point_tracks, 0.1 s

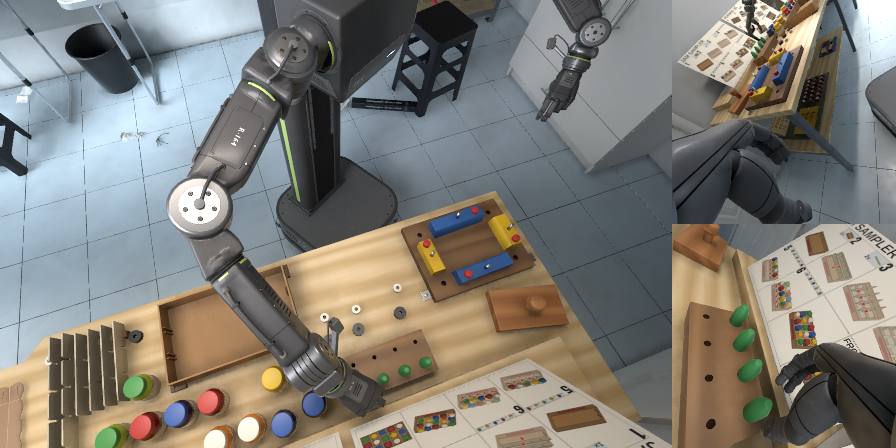R 51 326 705, 1 44 90, 89 41 -21, 35, tips 13 16 105, 20 64 106, 5 63 105, -8 33 56, -18 33 50. L 593 -327 1010, 2 44 90, 44 -81 38, 50, tips 13 -8 105, 20 -71 105, 5 -70 106, -8 -34 55, -18 -33 50. Base. Camera 845, -1 -44 -90
0: (364.7, 384.6, 0.597)
1: (348.5, 379.6, 0.711)
2: (373.3, 393.5, 0.699)
3: (0.013, 0.016, 0.105)
4: (0.020, 0.064, 0.106)
5: (0.005, 0.063, 0.105)
6: (-0.008, 0.033, 0.056)
7: (-0.018, 0.033, 0.050)
10: (566.6, 74.4, 0.902)
11: (545.2, 100.2, 1.024)
12: (540.0, 117.2, 0.997)
13: (0.013, -0.008, 0.105)
14: (0.020, -0.071, 0.105)
15: (0.005, -0.070, 0.106)
16: (-0.008, -0.034, 0.055)
17: (-0.018, -0.033, 0.050)
base: (0.000, 0.000, 0.000)

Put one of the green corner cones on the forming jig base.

0: (365.1, 384.7, 0.601)
1: (350.0, 378.9, 0.715)
2: (372.3, 394.1, 0.702)
3: (0.013, 0.018, 0.105)
4: (0.020, 0.061, 0.106)
5: (0.005, 0.061, 0.105)
7: (-0.018, 0.033, 0.049)
14: (0.020, -0.070, 0.105)
17: (-0.017, -0.033, 0.050)
